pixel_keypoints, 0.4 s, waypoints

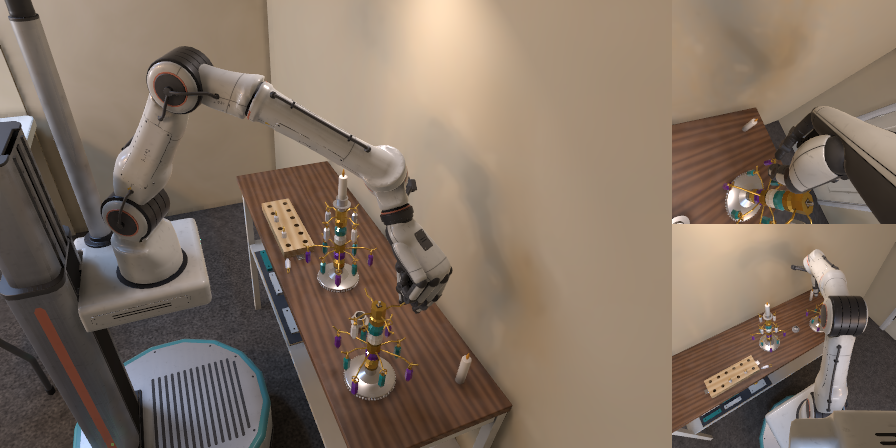R 158 168 963, -20 83 52, 77 46 -44, 0, tips 29 51 177, 29 83 178, 8 57 91, -14 54 84, -30 54 77. Base. Camera 945, 3 -80 -60

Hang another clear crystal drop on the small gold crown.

R536497590519559579526565582t500500500m500500500r500500499l501500501 B500500500
